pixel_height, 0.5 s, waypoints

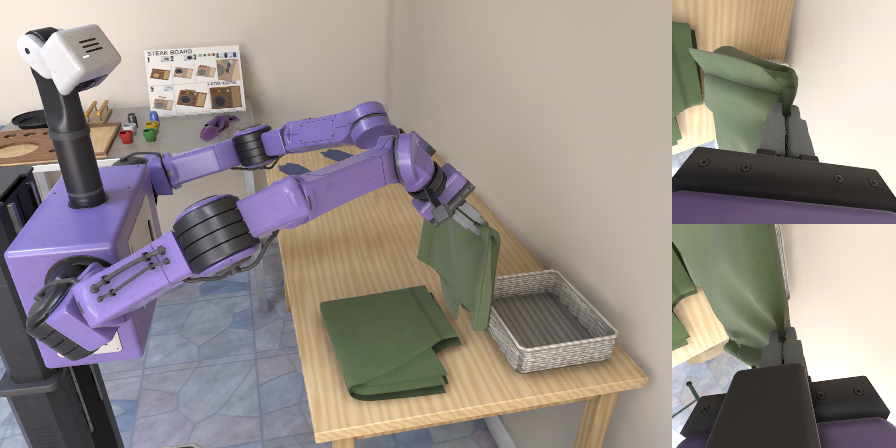R 243 485 859, 71 68 15, 67 -73 15, 7. L 205 486 1031, 72 68 15, 67 -73 14, 7. Base. Camera 815, -1 49 87, 100 2 0

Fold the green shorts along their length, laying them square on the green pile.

R485229314501500498498 L447189313500499499498 B500500500
